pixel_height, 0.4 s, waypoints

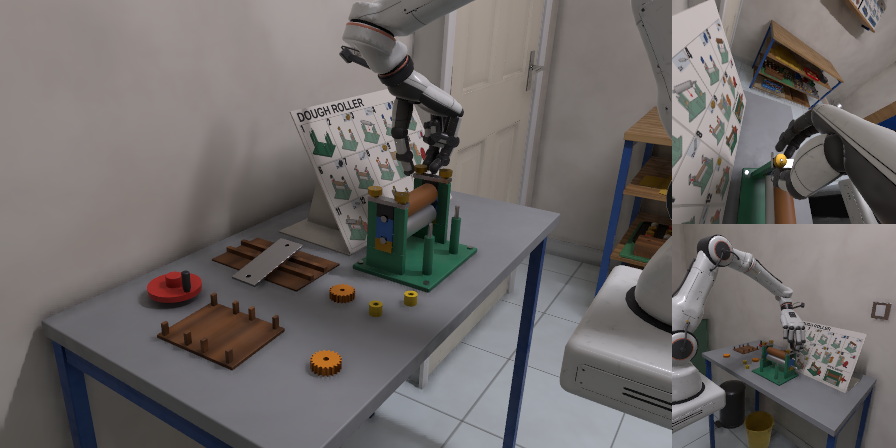R 168 329 1125, 0 100 0, 89 0 46, 31, tips 19 41 176, 33 94 177, 9 93 178, -14 57 86, -31 57 78. Base. Camera 496, 0 38 93, 100 -1 0

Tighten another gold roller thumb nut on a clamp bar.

R419162166500483500497t501500500i500498500m500499500r500500506l501499506 B500500500
